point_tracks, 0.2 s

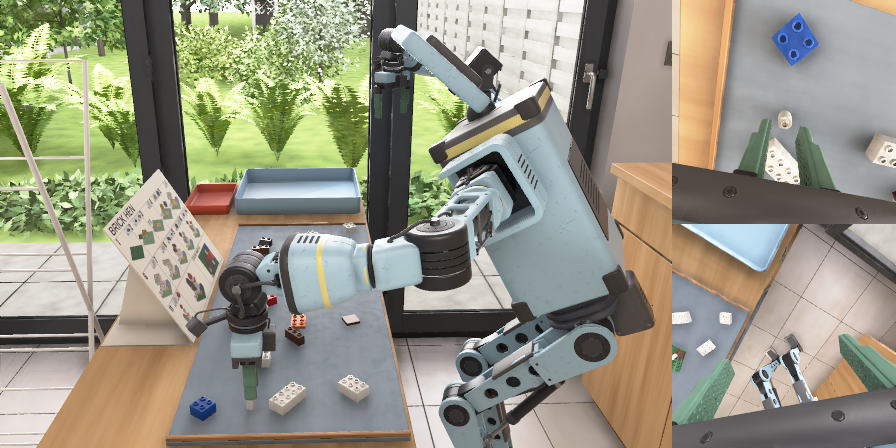R 170 -346 1805, 0 93 36, 70 -26 66, 110. L -147 280 1017, 0 93 36, -7 -36 93, 26. Base. Camera 1446, 0 -93 -36
0: (391.6, 70.6, 1.762)
1: (376.4, 113.5, 1.762)
2: (403.6, 107.9, 1.848)
10: (246.9, 324.3, 0.974)
11: (251.3, 376.7, 1.038)
12: (249.4, 393.2, 0.995)
base: (0.000, 0.000, 0.000)

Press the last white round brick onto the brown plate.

0: (391.6, 70.7, 1.762)
1: (376.4, 113.6, 1.762)
2: (403.6, 108.0, 1.848)
10: (246.5, 331.2, 0.980)
11: (250.9, 382.8, 1.044)
12: (249.1, 399.5, 1.001)
